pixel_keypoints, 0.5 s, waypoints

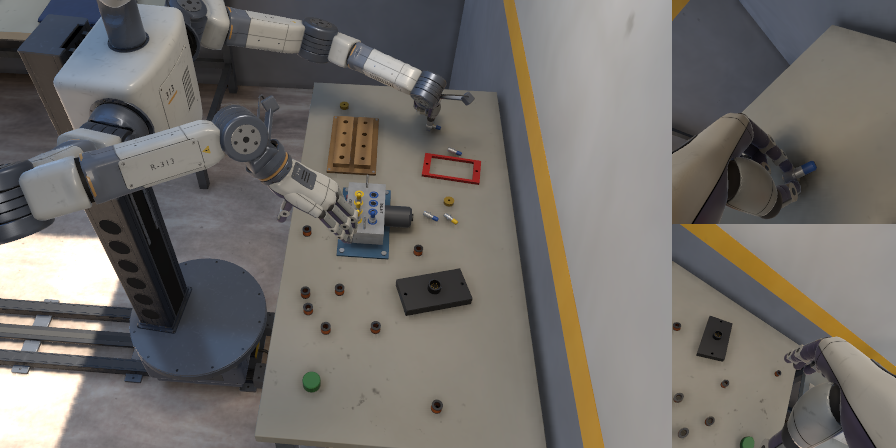R -34 -5 1003, 0 63 77, 99 13 -10, 96, tips 15 -12 123, 21 106 124, 4 106 125, -13 107 122, -28 104 102. L 266 -286 1686, 0 64 77, -22 75 -62, 3, tips 15 -33 124, 16 -57 125, 7 -44 69, -10 -40 61, -21 -40 56. Base. Camera 1144, 0 -63 -77

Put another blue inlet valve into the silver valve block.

R477420500 L601295500593348503597345498t500496499i501504499m500500498r500499499l501500499 B500500500
